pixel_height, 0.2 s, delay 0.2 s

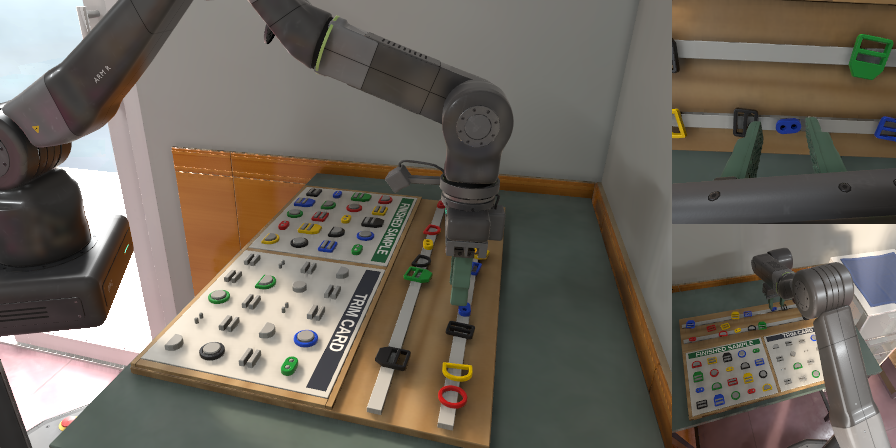R 155 380 601, -1 100 0, 17 0 98, 39. Camera 439, -1 43 90, 100 2 0

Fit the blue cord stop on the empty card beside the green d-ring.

R465286055500499499500
